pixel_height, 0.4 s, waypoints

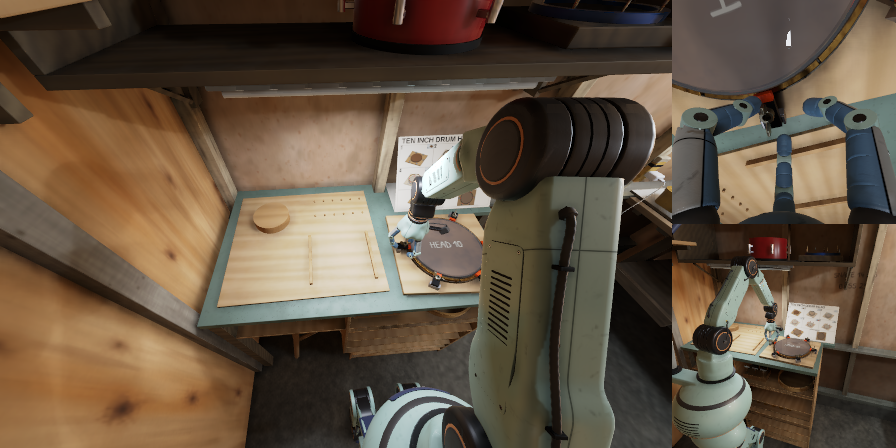R 239 641 438, 0 100 -1, -69 -1 -72, 48, tips 0 -34 147, 26 15 147, -27 16 147. Base. Head -5 50. Camera 708, 0 77 64, 100 0 0

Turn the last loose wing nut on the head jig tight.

R405246067500500500499t500503501i500500500m500500500 B500500500 E500500
